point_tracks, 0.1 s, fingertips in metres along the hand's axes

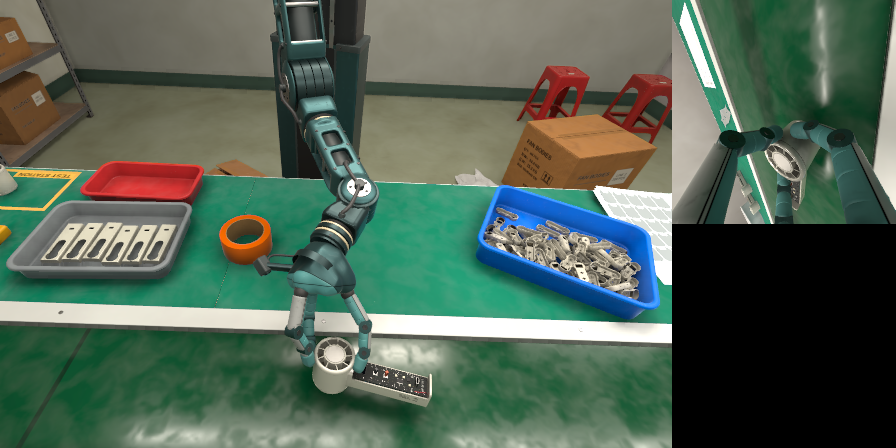R -30 188 505, -8 100 -3, 63 7 77, 43, tips 0 -11 151, 15 9 151, -53 31 154. Camera 553, 4 -74 -67
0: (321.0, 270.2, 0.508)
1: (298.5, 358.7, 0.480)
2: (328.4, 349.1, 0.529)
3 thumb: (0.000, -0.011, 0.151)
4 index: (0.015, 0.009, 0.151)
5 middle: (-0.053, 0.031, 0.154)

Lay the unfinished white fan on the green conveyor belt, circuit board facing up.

0: (320.7, 271.1, 0.510)
1: (302.2, 358.1, 0.488)
2: (324.8, 350.7, 0.525)
3 thumb: (0.000, -0.007, 0.149)
4 index: (0.005, 0.003, 0.146)
5 middle: (-0.032, 0.019, 0.153)
